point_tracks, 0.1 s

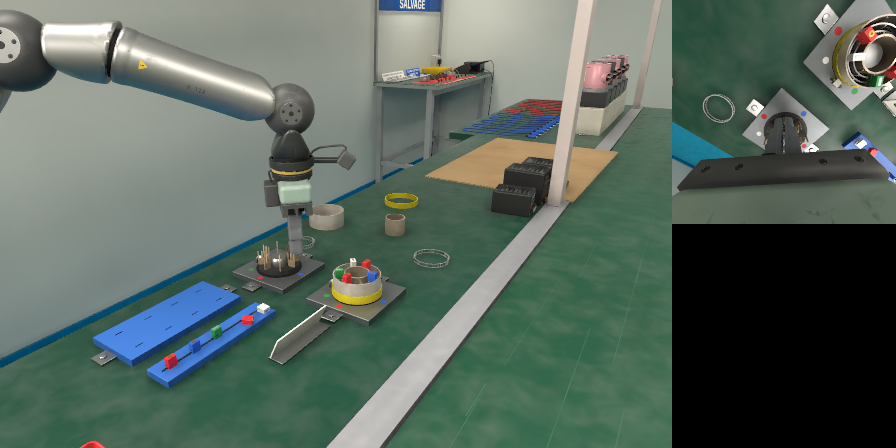R -67 37 821, 2 93 37, 18 36 -91, 2. Base. Camera 386, -1 -93 -37
0: (291.3, 175.5, 0.777)
1: (294.1, 242.4, 0.832)
2: (295.6, 247.9, 0.811)
base: (0.000, 0.000, 0.000)

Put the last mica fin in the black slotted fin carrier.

0: (291.2, 175.4, 0.776)
1: (293.8, 241.2, 0.836)
2: (295.9, 249.0, 0.807)
